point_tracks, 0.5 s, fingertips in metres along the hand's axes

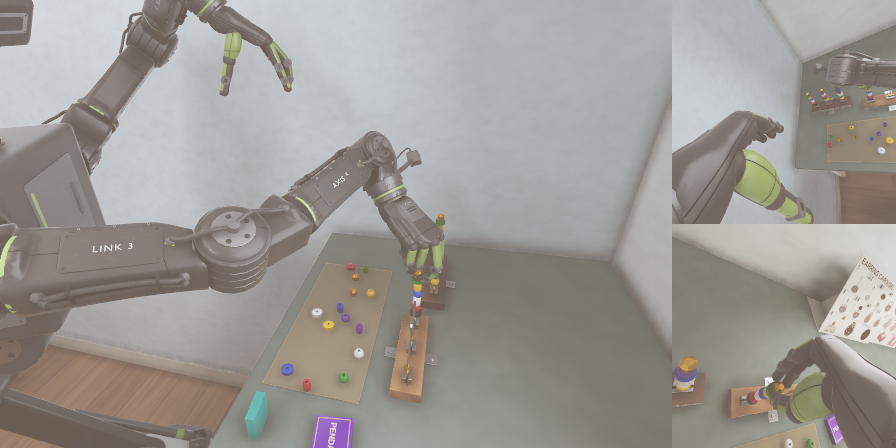R 148 83 689, 4 88 46, 67 32 -67, 12, tips 14 33 125, 24 60 126, 6 59 125, -10 43 56, -22 42 51. L -150 -257 724, 3 88 47, -97 14 -20, 96, tips 15 12 123, 21 -106 124, 4 -106 125, -13 -107 122, -28 -104 102. Base. Camera 544, -4 -88 -47
0: (421.8, 208.8, 0.633)
1: (410.4, 265.9, 0.699)
2: (425.1, 273.0, 0.678)
3 thumb: (0.014, 0.033, 0.125)
4 index: (0.024, 0.060, 0.126)
5 middle: (0.006, 0.059, 0.125)
6 ring: (-0.010, 0.043, 0.056)
7 little: (-0.022, 0.042, 0.051)
10: (246.3, 13.5, 0.668)
11: (223.6, 88.5, 0.712)
12: (286.0, 84.1, 0.735)
13 thumb: (0.015, 0.012, 0.123)
14 index: (0.021, -0.106, 0.124)
15 middle: (0.004, -0.106, 0.125)
16 ring: (-0.013, -0.107, 0.122)
17 little: (-0.028, -0.104, 0.102)
base: (0.000, 0.000, 0.000)

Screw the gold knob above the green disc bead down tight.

0: (422.0, 209.8, 0.634)
1: (405.2, 269.8, 0.692)
2: (429.1, 270.6, 0.687)
3 thumb: (0.015, 0.029, 0.125)
4 index: (0.023, 0.065, 0.126)
5 middle: (0.006, 0.066, 0.125)
6 ring: (-0.010, 0.041, 0.063)
7 little: (-0.021, 0.039, 0.056)
10: (246.2, 13.5, 0.667)
11: (223.5, 88.5, 0.711)
12: (286.1, 84.1, 0.734)
